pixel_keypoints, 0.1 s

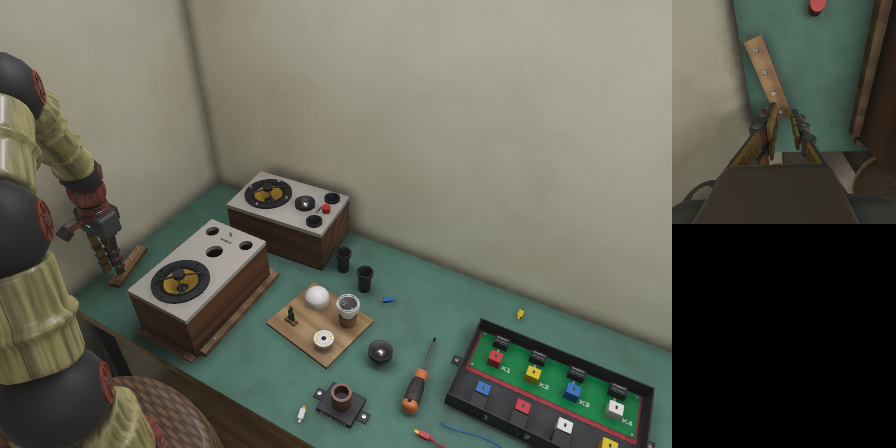R -550 102 1252, -3 75 66, 87 35 -36, 20. Base. Camera 954, 0 -76 -65

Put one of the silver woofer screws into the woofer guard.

R267509509276559507284566509 B500500500
